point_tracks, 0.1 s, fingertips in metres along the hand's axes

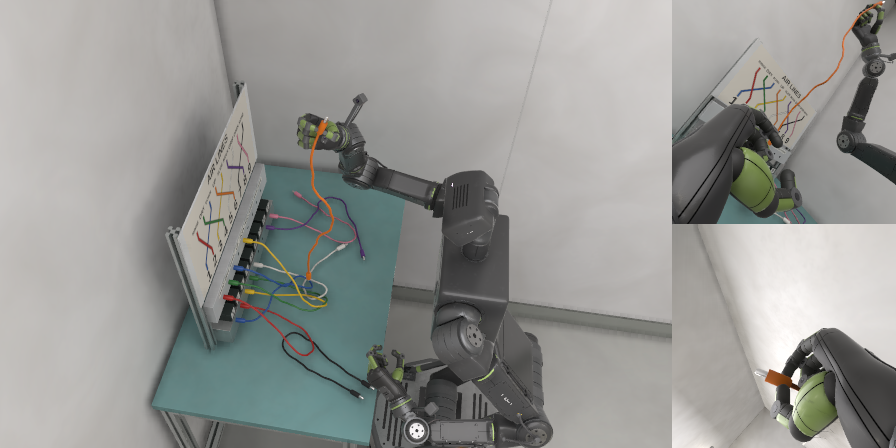R -34 -194 1353, 12 32 -94, -91 -34 -23, 1, tips 17 35 106, 18 57 108, 7 44 63, -10 43 56, -22 42 51. L 134 323 1677, 9 -82 57, 88 33 34, 17, tips 17 -25 106, 17 -69 108, 6 -44 75, -10 -40 66, -21 -39 59. Base. Camera 1746, -2 -64 -77
0: (314.2, 122.1, 1.465)
1: (323.5, 133.6, 1.355)
2: (314.4, 129.9, 1.350)
3 thumb: (0.017, 0.035, 0.106)
4 index: (0.018, 0.057, 0.108)
5 middle: (0.007, 0.044, 0.063)
6 ring: (-0.010, 0.043, 0.056)
7 little: (-0.022, 0.042, 0.051)
10: (383.5, 389.3, 1.609)
11: (391.7, 347.2, 1.683)
12: (379.8, 343.5, 1.671)
13 thumb: (0.017, -0.025, 0.106)
14 index: (0.017, -0.069, 0.108)
15 middle: (0.006, -0.044, 0.075)
16 ring: (-0.010, -0.040, 0.066)
17 little: (-0.021, -0.039, 0.059)
base: (0.000, 0.000, 0.000)

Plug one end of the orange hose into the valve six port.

0: (314.2, 122.1, 1.465)
1: (323.3, 133.5, 1.355)
2: (314.7, 130.0, 1.350)
3 thumb: (0.020, 0.058, 0.090)
4 index: (0.024, 0.033, 0.088)
6 ring: (-0.010, 0.043, 0.055)
7 little: (-0.021, 0.042, 0.051)
10: (383.5, 389.3, 1.609)
11: (391.8, 347.3, 1.683)
12: (379.8, 343.5, 1.671)
13 thumb: (0.017, -0.024, 0.106)
